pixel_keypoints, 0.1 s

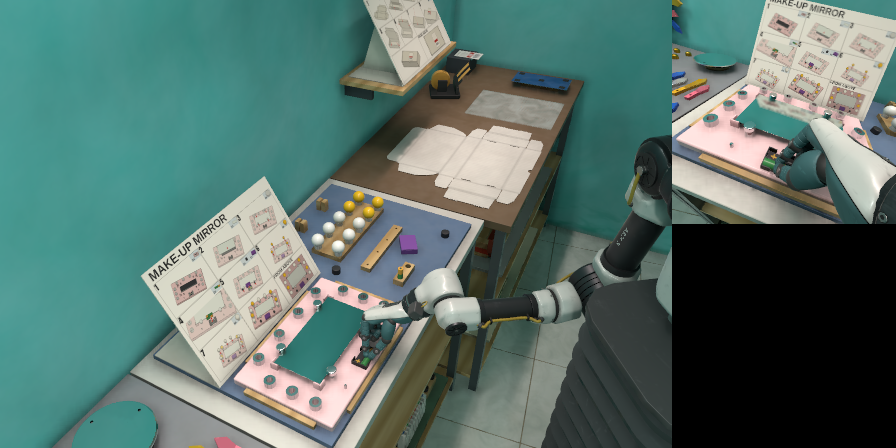R 73 281 1237, -26 93 27, -86 -35 37, 0, tips 16 41 124, 18 51 126, 7 44 70, -10 41 62, -22 40 56. Base. Camera 1024, -3 -80 -60

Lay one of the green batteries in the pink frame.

R547614497537690497529684498t500507498i500493497m500500500r500500500l500500500 B500500500
